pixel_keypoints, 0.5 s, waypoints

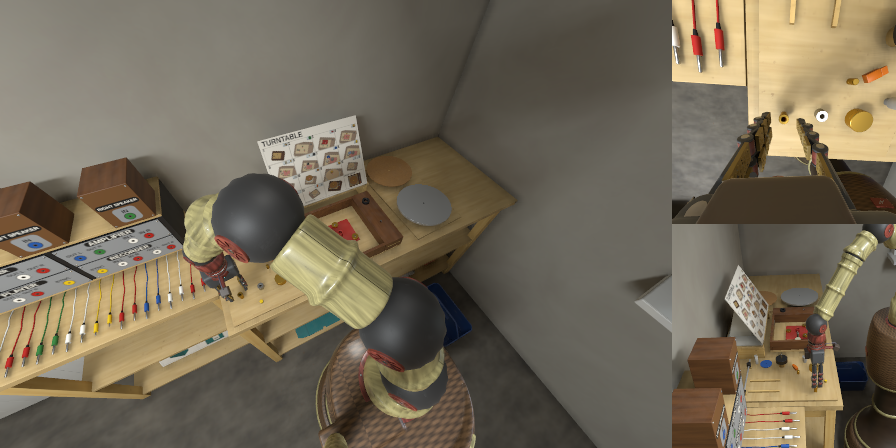R -346 230 848, 0 60 80, 84 -43 32, 41. Base. Camera 899, 1 -60 -80

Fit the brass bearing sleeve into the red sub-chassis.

R391580527395608524411594524 B500500500
